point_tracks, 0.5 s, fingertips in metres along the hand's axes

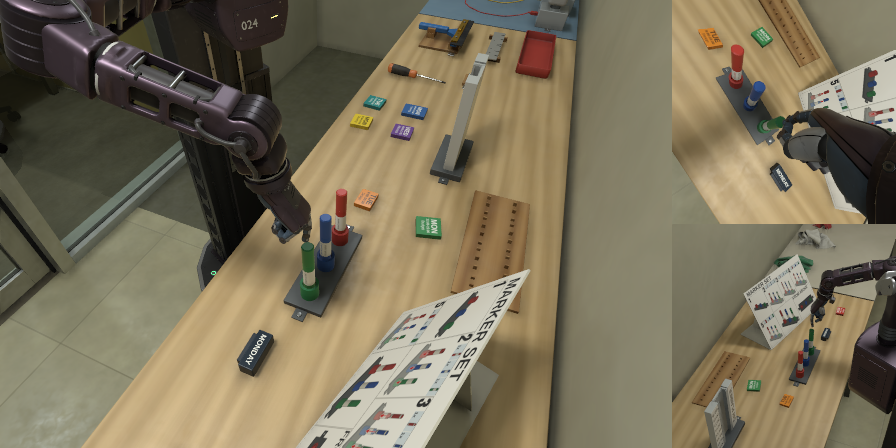R -98 12 667, -46 58 67, 88 38 28, 0, tips 28 65 80, 25 93 102, 5 34 54, -8 32 50, -19 32 46. Base. Camera 695, 2 -69 -73
0: (304.6, 181.6, 0.586)
1: (267.5, 228.1, 0.664)
2: (279.1, 232.8, 0.670)
3 thumb: (0.028, 0.065, 0.080)
4 index: (0.025, 0.093, 0.102)
5 middle: (0.005, 0.034, 0.054)
6 ring: (-0.008, 0.032, 0.050)
7 little: (-0.019, 0.032, 0.046)
base: (0.000, 0.000, 0.000)

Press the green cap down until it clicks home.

0: (263.9, 147.7, 0.553)
1: (228.9, 200.6, 0.630)
2: (241.4, 205.8, 0.635)
3 thumb: (0.028, 0.065, 0.079)
4 index: (0.024, 0.092, 0.102)
5 middle: (0.005, 0.033, 0.054)
7 little: (-0.018, 0.031, 0.046)
